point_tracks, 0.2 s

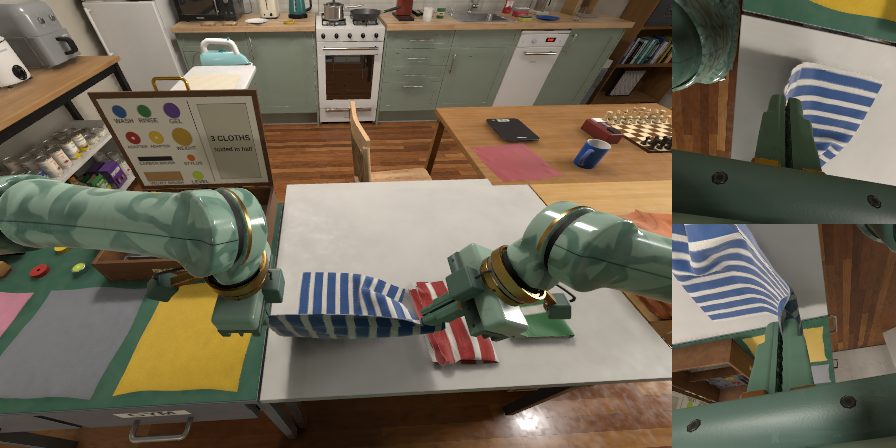R 147 140 419, -46 57 68, -1 76 -65, 2. L -114 140 418, -1 64 76, -1 -76 64, 2. Base. Head 0 46. Camera 1395, 0 -70 -72
0: (498.6, 281.0, 0.337)
1: (429.4, 307.5, 0.426)
2: (432.4, 321.5, 0.411)
10: (240.9, 275.3, 0.326)
11: (261.6, 307.4, 0.425)
12: (259.3, 321.3, 0.411)
base: (0.000, 0.000, 0.000)
head: (0.000, 0.800)

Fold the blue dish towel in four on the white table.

0: (496.9, 298.0, 0.340)
1: (429.9, 327.6, 0.422)
2: (433.3, 340.7, 0.408)
10: (242.0, 292.9, 0.330)
11: (261.2, 327.2, 0.423)
12: (258.8, 340.5, 0.408)
